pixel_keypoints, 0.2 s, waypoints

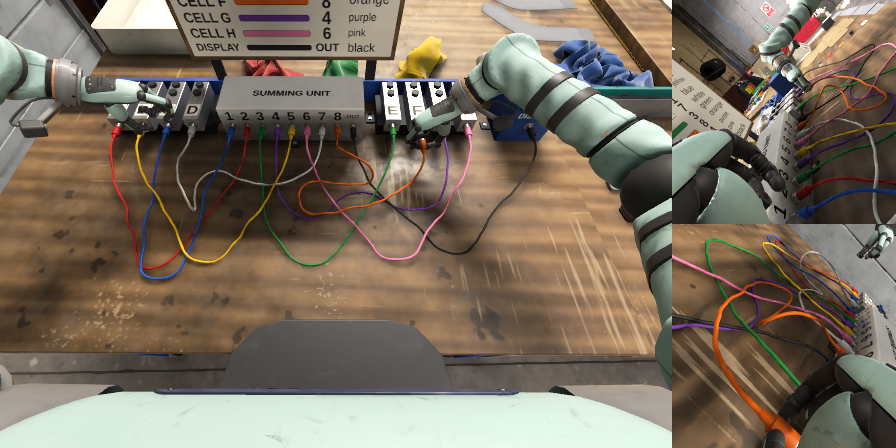R 184 -163 618, -1 49 87, -100 1 -1, 3, tips 16 28 90, 15 47 92, 6 38 53. L -317 -180 522, 29 35 89, -91 39 14, 14, tips 14 -21 90, 14 -58 92, 5 -36 62. Base. Head 0 57. Camera 526, 0 -45 -89

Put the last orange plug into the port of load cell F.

R596304534585377526577377526t501519489i505481485m500500500 L259271501319358501334346501t500500500i500500500m500500500 B500500500
